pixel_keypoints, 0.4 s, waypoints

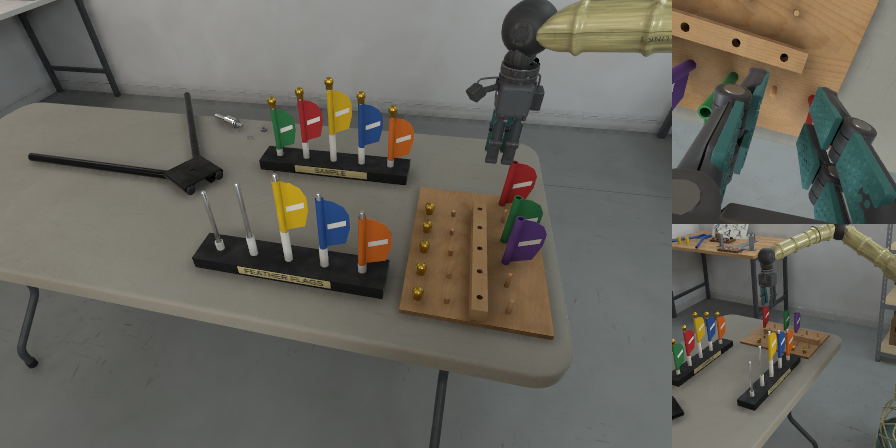R 330 -150 834, 5 75 66, 25 -65 72, 34. Camera 1394, -5 -75 -66

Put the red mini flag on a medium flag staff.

R701308561688398556686378553
